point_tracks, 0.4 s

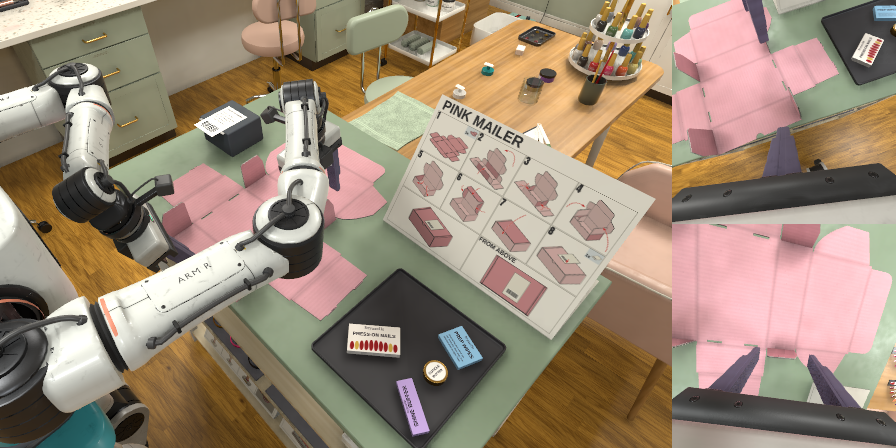R -36 -54 984, 9 60 79, 65 -64 41, 88. L -255 74 850, 35 44 83, 55 61 -56, 0. Base. Camera 776, 0 -68 -74
0: (310.7, 157.2, 0.889)
1: (300.9, 213.5, 0.962)
2: (334.8, 182.2, 1.006)
10: (152.1, 236.1, 0.751)
11: (198.5, 266.9, 0.844)
12: (194.3, 259.7, 0.856)
base: (0.000, 0.000, 0.000)

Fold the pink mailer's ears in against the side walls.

0: (312.6, 177.3, 0.913)
1: (302.8, 230.7, 0.986)
2: (335.9, 199.4, 1.030)
10: (181.4, 265.2, 0.772)
11: (223.6, 292.1, 0.866)
12: (219.2, 284.7, 0.877)
